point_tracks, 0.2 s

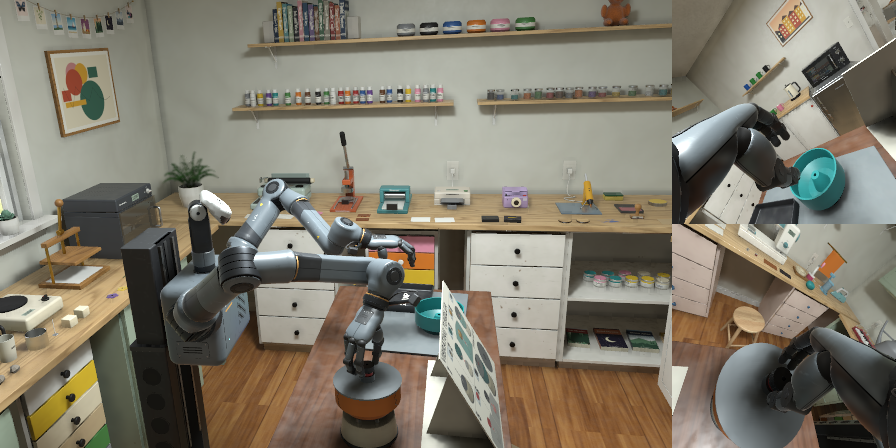R 74 337 1375, 5 95 32, -67 27 -69, 46, tips 17 16 124, 26 78 125, 6 78 125, -13 40 67. L 207 133 1798, 50 82 29, -87 49 11, 44, tips 17 -17 123, 26 -77 124, 6 -77 125, -15 -78 121. Base. Camera 943, -5 -95 -31
0: (364.2, 319.1, 1.337)
1: (374.5, 357.8, 1.398)
2: (357.0, 370.0, 1.353)
3: (0.017, 0.016, 0.124)
4: (0.026, 0.078, 0.125)
5: (0.006, 0.078, 0.125)
6: (-0.013, 0.040, 0.067)
10: (383.1, 234.4, 1.763)
11: (392.2, 270.5, 1.801)
12: (410.2, 260.7, 1.794)
13: (0.017, -0.017, 0.123)
14: (0.026, -0.077, 0.124)
15: (0.006, -0.077, 0.125)
16: (-0.015, -0.078, 0.121)
base: (0.000, 0.000, 0.000)

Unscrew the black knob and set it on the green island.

0: (364.2, 319.1, 1.337)
1: (374.2, 358.1, 1.397)
2: (357.3, 369.8, 1.353)
3: (0.017, 0.018, 0.124)
4: (0.026, 0.075, 0.125)
5: (0.006, 0.076, 0.125)
10: (383.1, 234.4, 1.763)
11: (392.3, 270.5, 1.801)
12: (410.2, 260.7, 1.794)
13: (0.017, -0.017, 0.124)
15: (0.006, -0.078, 0.124)
16: (-0.016, -0.078, 0.121)
